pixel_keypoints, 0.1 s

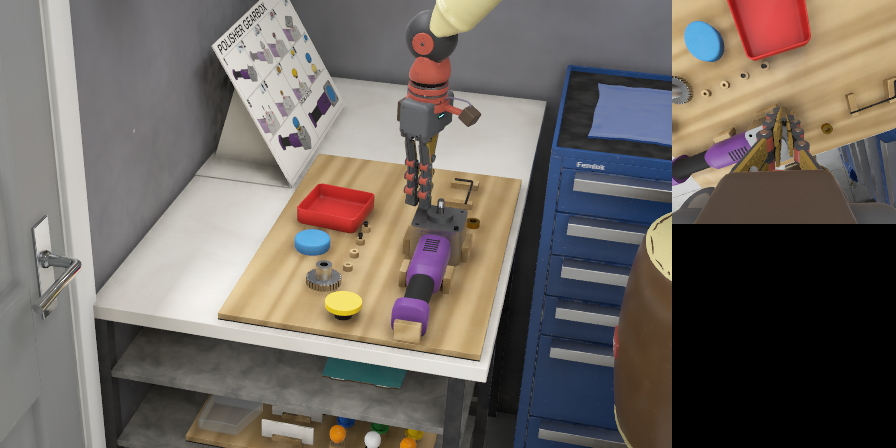R 143 -48 1875, -2 88 48, 56 -39 73, 6. Base. Camera 943, 2 -88 -48

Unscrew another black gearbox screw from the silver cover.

R588359499583462499584453498 B500500500
